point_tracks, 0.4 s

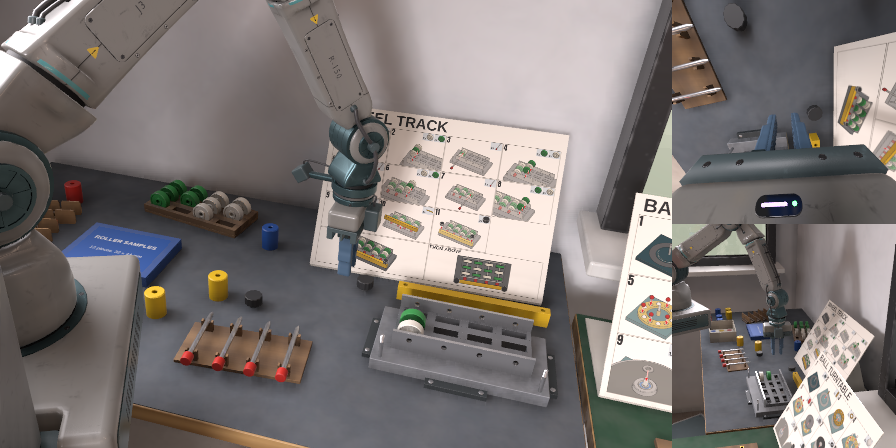R 18 64 1024, -7 86 50, 29 -46 84, 20. Base. Camera 648, 7 -87 -50
0: (352.1, 197.3, 0.964)
1: (342.8, 268.7, 1.007)
2: (349.5, 256.1, 1.040)
base: (0.000, 0.000, 0.000)

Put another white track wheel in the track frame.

0: (305.3, 170.3, 1.035)
1: (297.8, 237.8, 1.079)
2: (306.3, 227.1, 1.112)
